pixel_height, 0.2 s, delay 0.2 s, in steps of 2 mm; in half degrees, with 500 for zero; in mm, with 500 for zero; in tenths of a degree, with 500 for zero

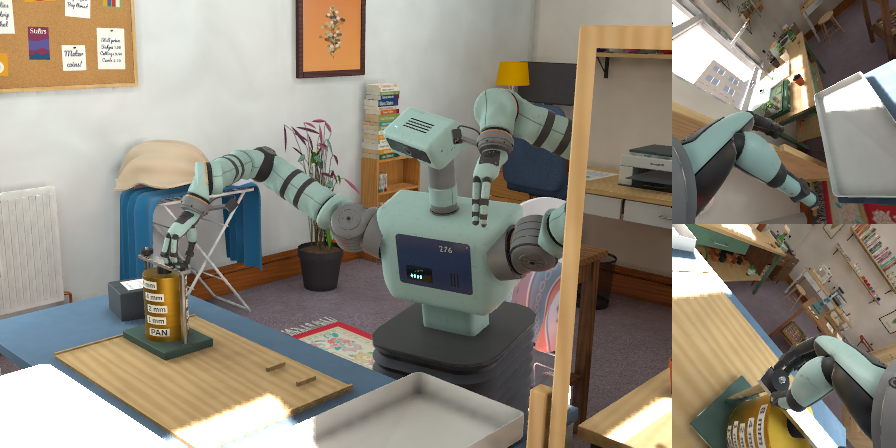R -340 515 1735, 1 100 0, -64 0 -77, 25, tips 5 20 104, 20 55 105, 4 61 106. L 262 324 1405, 0 100 0, 28 0 96, 81, tips 13 10 103, 18 -89 104, 3 -90 105. Base. Camera 1557, 0 24 97, 100 -1 0

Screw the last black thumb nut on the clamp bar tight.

R181261521499473500521t507490500i497514500m500507499 L480213617
